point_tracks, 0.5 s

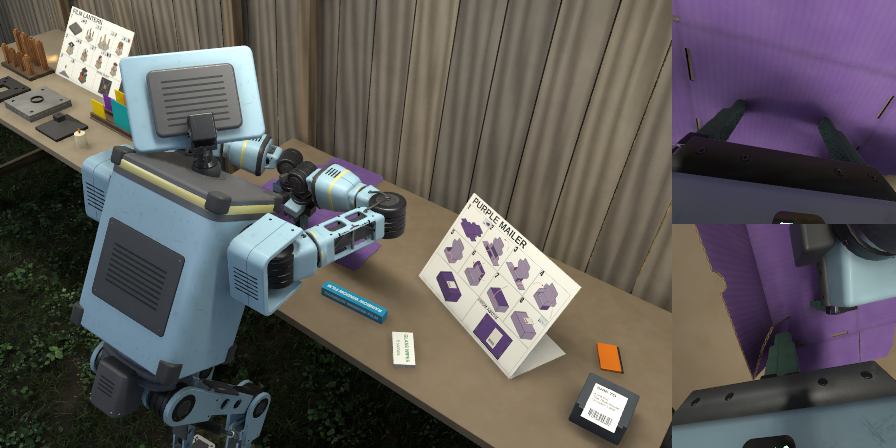R -112 -2 1996, -10 63 77, 58 -59 56, 0. L -147 -26 2121, -3 77 64, 81 39 -44, 103. Base. Camera 1324, 4 -78 -62
0: (300.9, 196.6, 1.904)
1: (296.5, 224.4, 1.991)
2: (300.5, 220.6, 2.002)
10: (289.5, 185.3, 2.045)
11: (305.0, 222.4, 2.094)
12: (275.6, 207.9, 2.148)
base: (0.000, 0.000, 0.000)

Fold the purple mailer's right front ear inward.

0: (322.9, 180.1, 1.891)
1: (311.8, 212.2, 1.967)
2: (329.1, 204.0, 1.995)
10: (288.8, 189.3, 2.054)
11: (303.9, 226.4, 2.102)
12: (274.7, 211.4, 2.157)
